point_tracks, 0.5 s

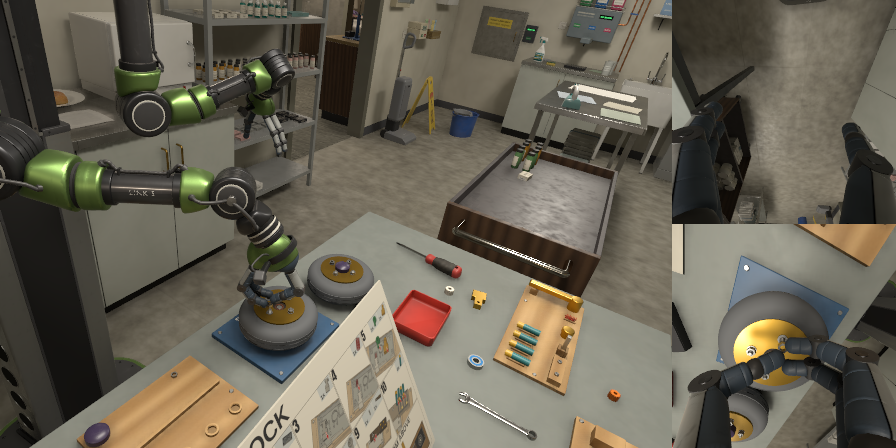R -126 150 820, -12 86 50, -99 -15 1, 0, tips 0 -8 128, 12 10 132, -12 4 129. L -214 -245 1274, -3 81 59, -79 -38 49, 126, tips 0 75 145, 12 -74 147, -12 -74 147. Base. Camera 648, 12 -86 -50
0: (272.2, 249.8, 0.761)
1: (274.2, 302.7, 0.820)
2: (263.8, 301.2, 0.821)
3: (0.000, -0.008, 0.128)
4: (0.012, 0.010, 0.132)
5: (-0.012, 0.004, 0.129)
10: (259.4, 100.5, 1.203)
11: (245.6, 133.1, 1.309)
12: (280.4, 147.3, 1.238)
13: (0.000, 0.075, 0.145)
14: (0.012, -0.074, 0.147)
15: (-0.012, -0.074, 0.147)
base: (0.000, 0.000, 0.000)

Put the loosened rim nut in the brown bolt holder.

0: (268.9, 240.6, 0.757)
1: (271.1, 294.3, 0.817)
2: (260.7, 292.8, 0.817)
3: (0.000, -0.005, 0.127)
4: (0.012, 0.004, 0.128)
10: (259.3, 100.4, 1.203)
11: (245.5, 133.1, 1.309)
12: (280.4, 147.3, 1.238)
